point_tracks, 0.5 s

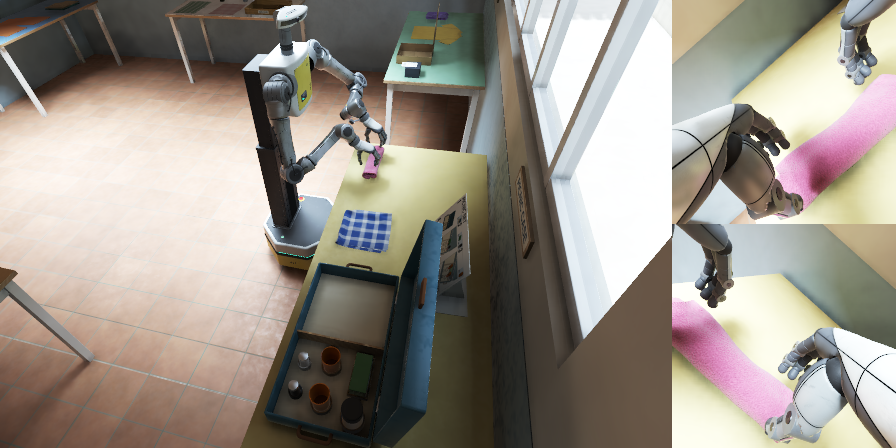R 173 -335 2068, 10 70 71, 99 -1 -13, 59, tips 12 13 134, 25 89 136, 7 89 135, -11 89 131. L 222 -460 2187, 9 72 69, -90 -23 36, 59, tips 12 -13 134, 25 -88 136, 6 -88 135, -12 -89 132. Base. Camera 1326, -5 -70 -71
0: (366.1, 142.0, 1.983)
1: (359.7, 161.2, 2.073)
2: (374.5, 160.7, 2.062)
3: (0.012, 0.013, 0.134)
4: (0.025, 0.089, 0.136)
5: (0.007, 0.089, 0.135)
6: (-0.011, 0.089, 0.131)
10: (373.3, 123.7, 2.104)
11: (367.4, 141.5, 2.201)
12: (380.4, 143.6, 2.173)
13: (0.012, -0.013, 0.134)
14: (0.025, -0.088, 0.136)
15: (0.006, -0.088, 0.135)
16: (-0.012, -0.089, 0.132)
base: (0.000, 0.000, 0.000)

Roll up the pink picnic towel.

0: (366.7, 142.5, 1.983)
1: (359.2, 161.6, 2.074)
2: (375.8, 161.2, 2.063)
3: (0.011, 0.007, 0.134)
4: (0.025, 0.095, 0.136)
5: (0.007, 0.095, 0.135)
6: (-0.011, 0.095, 0.131)
10: (373.8, 124.3, 2.104)
11: (366.7, 141.7, 2.204)
12: (381.4, 144.3, 2.172)
13: (0.011, -0.007, 0.134)
14: (0.025, -0.094, 0.136)
15: (0.006, -0.094, 0.135)
16: (-0.012, -0.095, 0.132)
